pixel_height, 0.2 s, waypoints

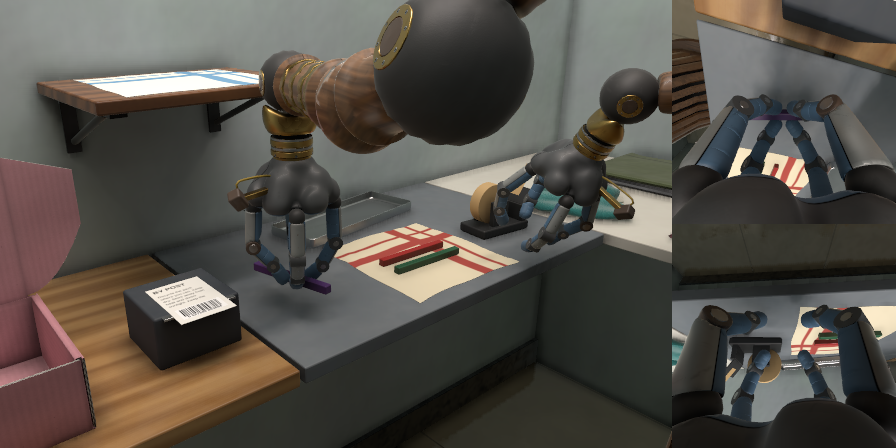R 341 372 998, -33 86 38, -92 -38 7, 72, tips 0 -46 179, 46 0 179, 0 46 179, -46 0 179. L -64 374 815, 0 100 0, -99 0 -13, 19, tips 0 19 178, 19 1 178, -1 -19 178, -19 -1 178. Base. Camera 432, 0 34 94, 100 1 0

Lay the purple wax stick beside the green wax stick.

R527225059500500500500i500500500m500500500r500500500 L308269057500489500485t500493496i491497495m503509495r509505495 B500500500
